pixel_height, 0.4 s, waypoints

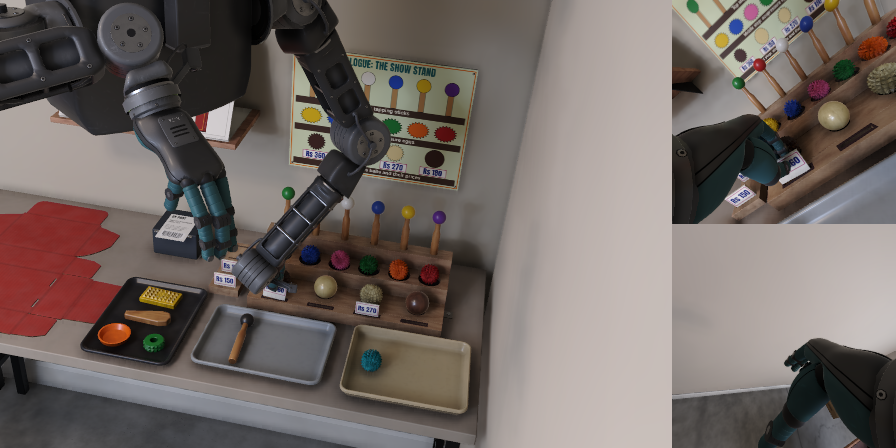R -132 503 791, 0 100 0, 68 0 -73, 96, tips 15 -12 123, 21 106 124, 4 106 125, -13 107 122. L -72 1103 1465, 1 96 30, -17 29 -94, 0, tips 16 -50 121, 22 -64 126, 5 -66 125, -10 -40 66. Base. Camera 1170, 4 53 85, 100 -7 0

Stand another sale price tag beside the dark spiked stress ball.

L274288068499500499499t501495498i500505499m500501500r500500501 B500500500
